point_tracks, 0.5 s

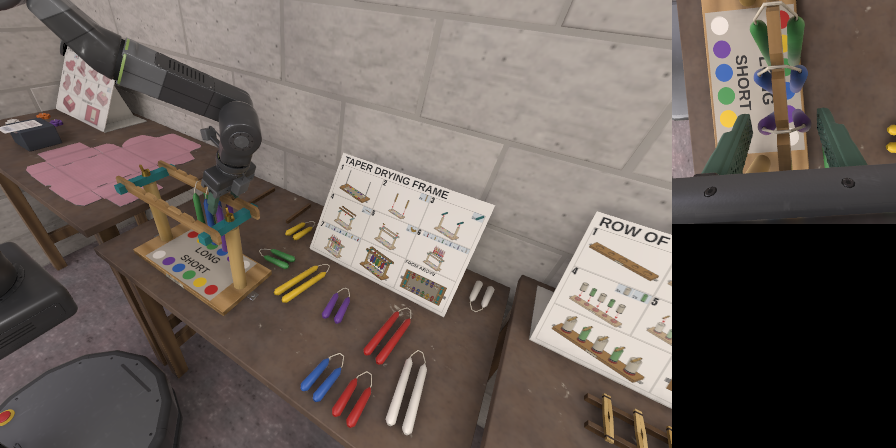R -274 -52 764, -40 58 71, 54 -48 69, 56. Base. Camera 649, 8 -79 -61
0: (230.6, 166.8, 0.679)
1: (209.9, 208.6, 0.737)
2: (234.4, 195.3, 0.790)
base: (0.000, 0.000, 0.000)

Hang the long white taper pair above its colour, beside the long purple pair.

0: (225.7, 132.2, 0.632)
1: (203.5, 180.1, 0.690)
2: (231.0, 167.4, 0.744)
